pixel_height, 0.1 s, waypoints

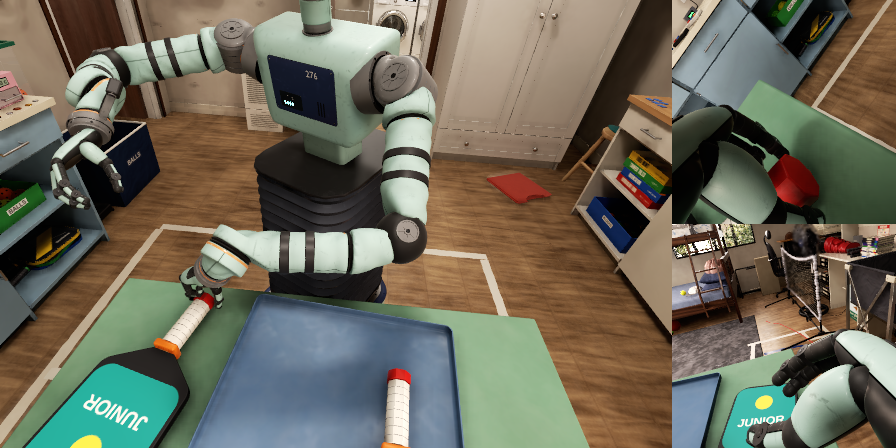R -350 314 455, 65 57 -50, -62 0 -79, 36, tips 13 15 105, 18 63 106, 4 63 106. L -241 574 465, 1 100 0, 95 -1 -30, 32, tips 13 -9 105, 13 -70 106, 5 -37 55. Base. Camera 599, 3 62 79, 100 -5 0

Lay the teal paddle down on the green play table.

R099192285500500500501t500500500i500500500m500500500 L203297031500500500505t500503500i500497500m500500505
